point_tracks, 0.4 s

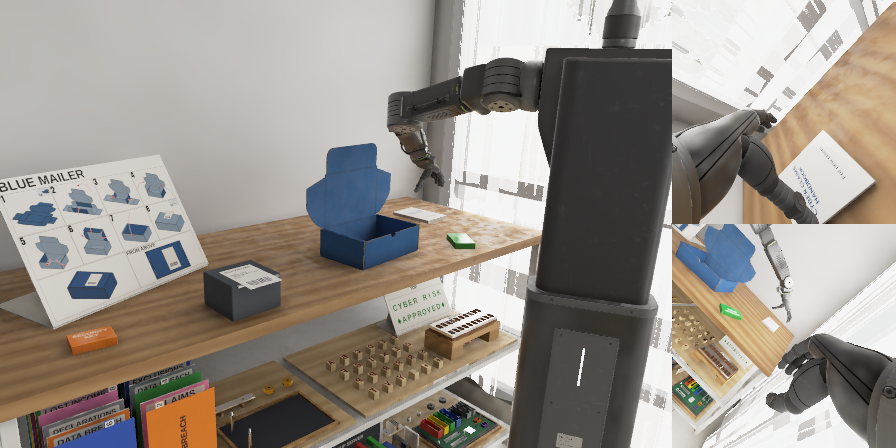R 802 -102 1477, -25 86 45, -72 -48 51, 34, tips 12 16 104, 17 63 106, 3 63 105, -10 63 102, -23 65 92. L 309 -115 1850, -9 92 37, -74 19 -64, 81, tips 12 26 94, 18 -105 94, 4 -106 95, -10 -107 92, -24 -101 75. Base. Camera 487, 2 -96 -27
0: (658.7, 143.3, 1.423)
1: (645.8, 189.3, 1.463)
2: (625.6, 180.3, 1.491)
3: (0.012, 0.016, 0.104)
4: (0.017, 0.063, 0.106)
5: (0.003, 0.063, 0.105)
6: (-0.010, 0.063, 0.102)
7: (-0.023, 0.065, 0.092)
10: (433.2, 153.7, 1.805)
11: (417.8, 190.8, 1.818)
12: (437.0, 186.3, 1.882)
13: (0.012, 0.026, 0.094)
14: (0.018, -0.105, 0.094)
15: (0.004, -0.106, 0.095)
16: (-0.010, -0.107, 0.092)
17: (-0.024, -0.101, 0.075)
base: (0.000, 0.000, 0.000)

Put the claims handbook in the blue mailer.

0: (658.8, 143.4, 1.423)
1: (645.8, 189.4, 1.463)
2: (625.7, 180.4, 1.491)
3: (0.013, 0.016, 0.104)
4: (0.017, 0.062, 0.106)
10: (426.9, 154.1, 1.820)
11: (411.5, 190.9, 1.832)
12: (429.6, 186.3, 1.900)
13: (0.012, 0.027, 0.093)
14: (0.018, -0.105, 0.093)
15: (0.004, -0.105, 0.095)
17: (-0.024, -0.102, 0.073)
